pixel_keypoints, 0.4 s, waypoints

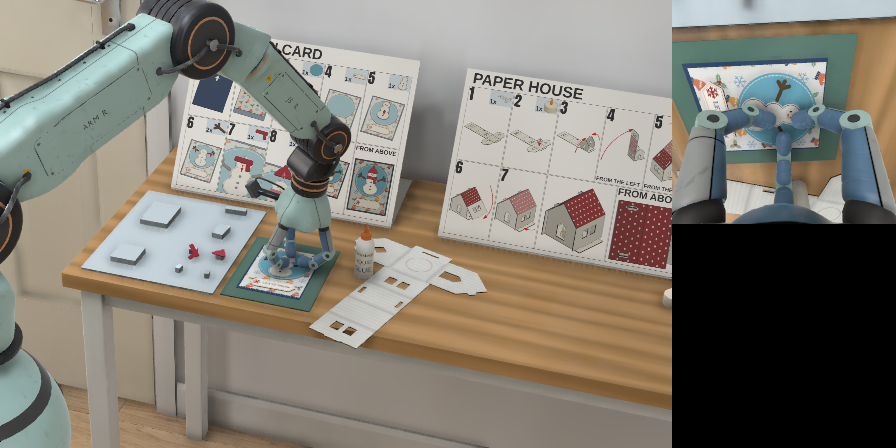R -73 65 1875, -19 82 54, 73 -25 64, 19, tips 0 -18 133, 15 9 133, -14 8 131. Base. Camera 1014, 5 -86 -50

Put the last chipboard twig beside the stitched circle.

R471458495448552494468542496t500501500i500500500m494503506 B500500500
